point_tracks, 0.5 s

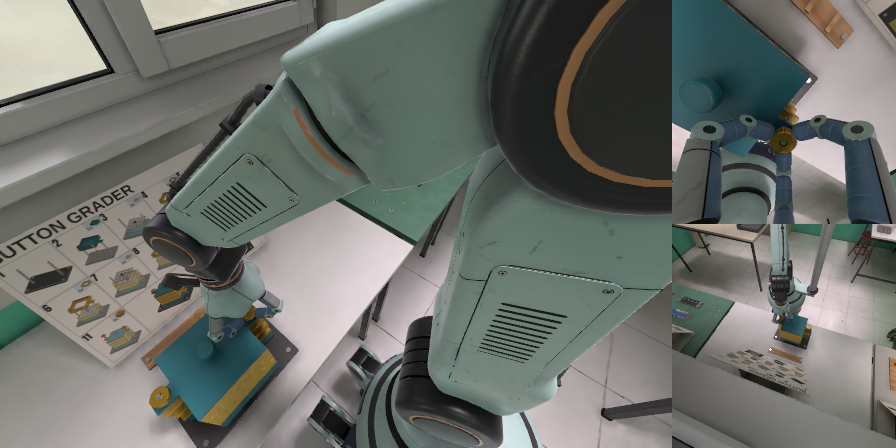R -158 164 497, 0 65 76, 54 -64 54, 23, tips 0 -20 131, 17 9 132, -17 9 132. Base. Camera 631, 0 -64 -77
0: (228.7, 281.6, 0.405)
1: (239.8, 323.2, 0.485)
2: (256.4, 303.9, 0.508)
3: (0.000, -0.020, 0.131)
4: (0.017, 0.009, 0.132)
5: (-0.017, 0.009, 0.132)
base: (0.000, 0.000, 0.000)

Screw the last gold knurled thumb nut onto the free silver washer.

0: (228.4, 282.0, 0.406)
1: (235.2, 315.5, 0.495)
2: (260.5, 312.0, 0.500)
3: (0.000, -0.022, 0.131)
4: (0.018, 0.009, 0.132)
5: (-0.019, 0.010, 0.132)
